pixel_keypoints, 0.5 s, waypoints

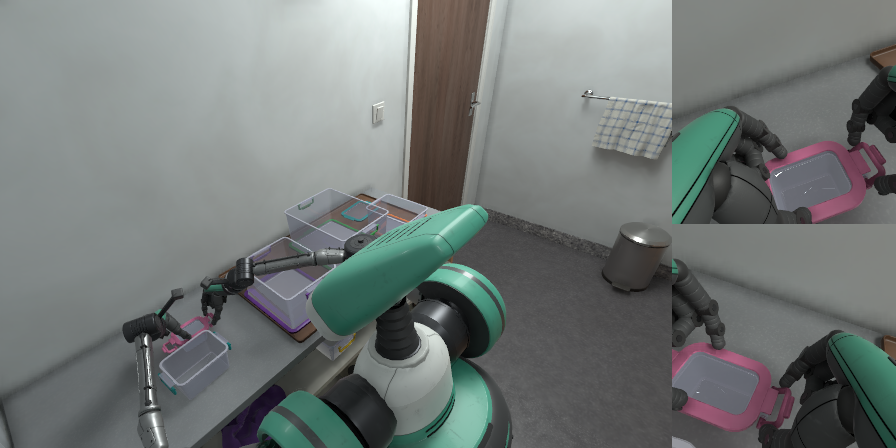R -383 281 1110, -24 94 24, -71 -34 61, 24, tips 16 20 124, 15 73 125, 6 44 69, -10 41 61, -21 40 55. L -446 306 1055, 35 58 74, 73 33 -60, 33, tips 15 -14 124, 15 -80 126, 6 -43 74, -10 -41 66, -21 -39 60. Base. Camera 866, -6 -84 -54

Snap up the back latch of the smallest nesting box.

R379583497374639501370633493t500504499i501496499m500500500r500500501l500500500 L317634503350664506343652500t498498500i500500499m500500500l500500500 B500500500
